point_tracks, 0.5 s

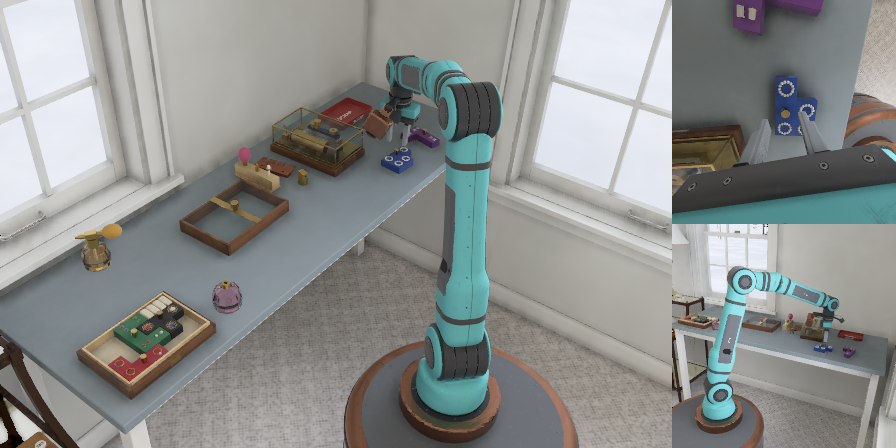R 184 -254 2170, -2 79 61, 89 29 -35, 40. Base. Camera 1956, 2 -79 -61
0: (399.2, 102.6, 2.096)
1: (387.1, 135.8, 2.180)
2: (405.4, 140.8, 2.159)
base: (0.000, 0.000, 0.000)

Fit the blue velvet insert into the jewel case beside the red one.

0: (398.2, 113.4, 2.116)
1: (388.5, 146.5, 2.197)
2: (402.4, 150.3, 2.181)
